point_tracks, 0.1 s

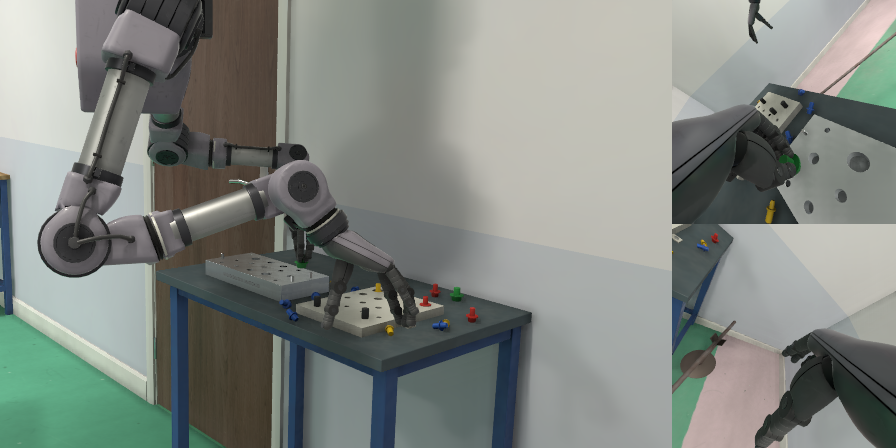R 44 142 1121, 2 100 0, 96 -1 29, 96, tips 15 -12 123, 26 105 124, 5 106 125, -16 106 122, -40 102 103. L -87 78 1853, -2 99 16, -37 -16 92, 7, tips 15 -35 124, 21 -56 125, 5 -57 125, -12 -43 56, -28 -40 51. Base. Camera 500, 3 -98 -18
0: (363.6, 237.6, 1.120)
1: (327.2, 320.5, 1.104)
2: (401.3, 316.5, 1.137)
3: (0.015, -0.012, 0.123)
4: (0.026, 0.105, 0.124)
5: (0.005, 0.106, 0.125)
6: (-0.016, 0.106, 0.122)
7: (-0.040, 0.102, 0.103)
10: (300.2, 206.4, 1.834)
11: (298.0, 253.8, 1.866)
12: (301.5, 255.9, 1.841)
13: (0.015, -0.035, 0.124)
14: (0.021, -0.056, 0.125)
15: (0.005, -0.057, 0.125)
16: (-0.012, -0.043, 0.056)
17: (-0.028, -0.040, 0.051)
base: (0.000, 0.000, 0.000)

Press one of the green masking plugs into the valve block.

0: (363.5, 237.5, 1.121)
1: (327.1, 320.5, 1.104)
2: (401.2, 316.5, 1.137)
10: (279.1, 205.6, 1.836)
11: (278.1, 253.3, 1.864)
12: (278.5, 254.9, 1.844)
13: (0.018, -0.061, 0.113)
14: (0.020, -0.043, 0.120)
15: (0.005, -0.044, 0.118)
